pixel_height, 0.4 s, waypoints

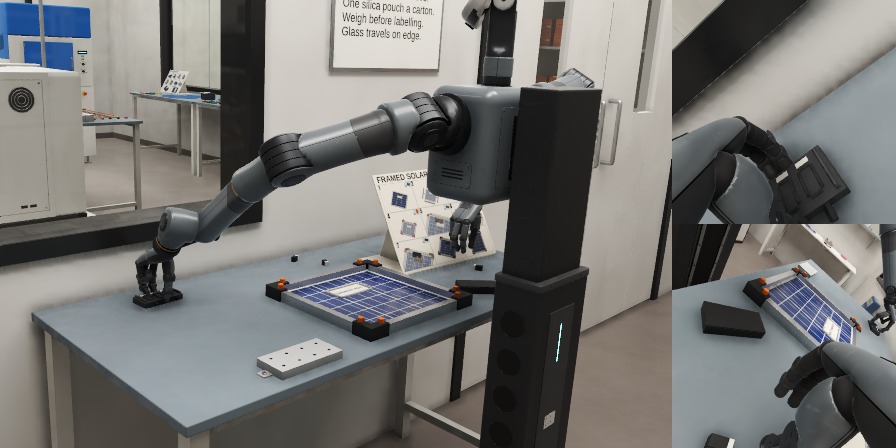R 400 545 1987, 0 100 0, -65 0 -76, 39, tips 17 19 124, 26 75 125, 6 74 125, -13 40 66. L -410 598 1638, 0 100 -1, 75 0 -66, 48, tips 16 -14 124, 26 -79 125, 6 -79 124, -13 -42 57. Base. Camera 620, 1 24 97, 100 -4 0

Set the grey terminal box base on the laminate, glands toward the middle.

R465244075500500500501t500500500i500500500m500500500r500500500 L172274066500500500485t504467492i499517497m500517495r500500500 B500500500
